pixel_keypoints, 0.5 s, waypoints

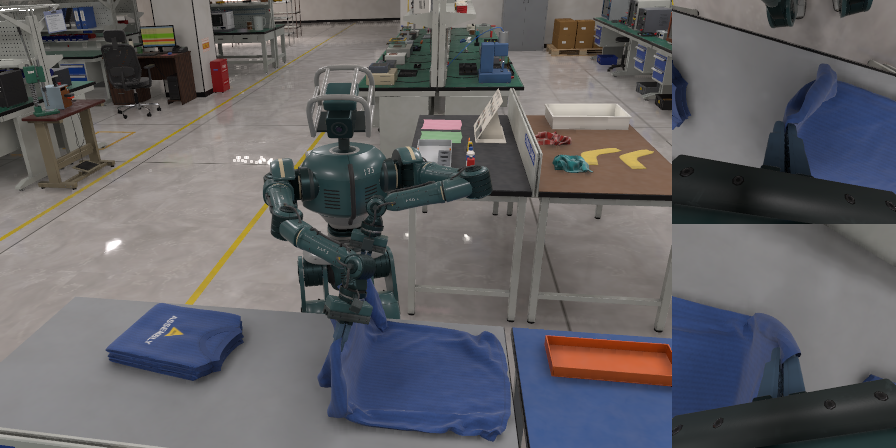R 5 305 1436, -26 96 12, -91 -20 -36, 3. L 82 145 1782, -20 96 22, 97 23 -10, 2. Base. Camera 1875, -4 -91 -41

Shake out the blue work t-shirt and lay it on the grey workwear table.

R498632512490697515484696517 L521530511515584514511583513 B500500500
